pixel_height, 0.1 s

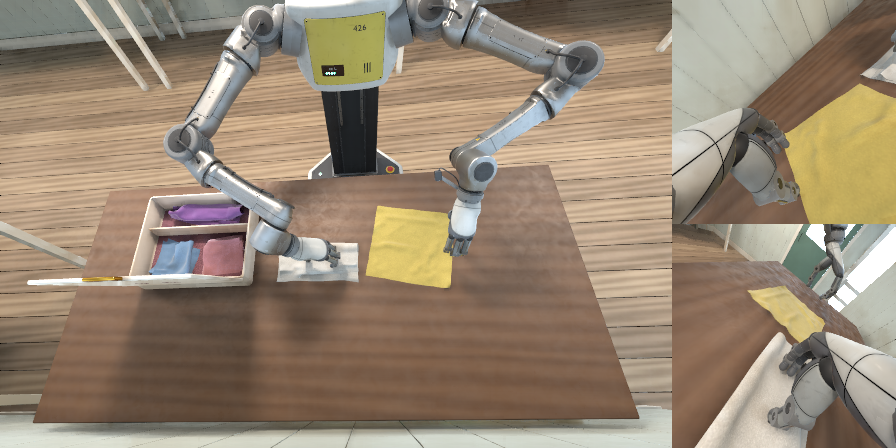R -137 978 366, 1 100 0, 100 -1 1, 59, tips 12 13 134, 25 88 135, 7 88 135, -11 89 131. L 252 913 388, 0 100 0, 18 0 98, 53, tips 13 -16 134, 25 -85 135, 6 -85 135, -11 -86 131. Base. Camera 999, -8 89 44, 100 9 0

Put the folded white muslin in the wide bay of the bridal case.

R319257019500500500501t500500500i500500500m500500500r500500500 L449238086500500500501t500500500i500500500m500500500r500500500 B500500500
